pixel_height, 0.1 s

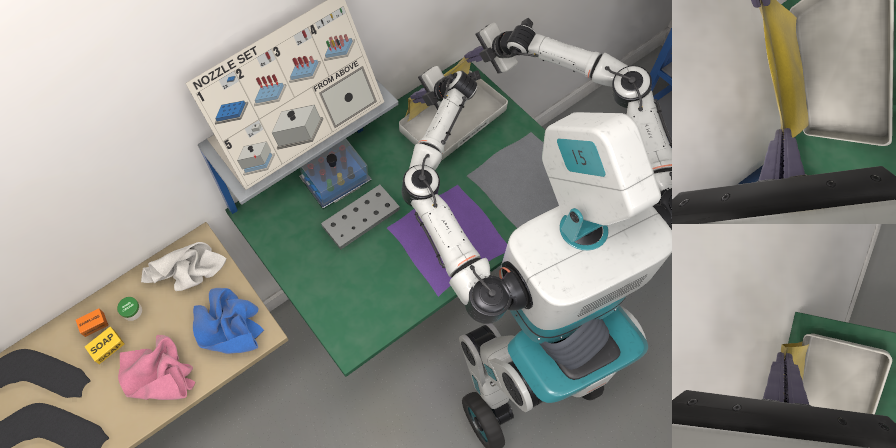R 248 1606 1378, -40 77 49, 49 64 -60, 2. L 83 1608 1241, -40 77 49, 49 64 -60, 2. Base. Camera 1763, -8 88 46, 100 9 0

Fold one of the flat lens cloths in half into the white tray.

R469057149501500501499 L415097150501500500499 B500500500
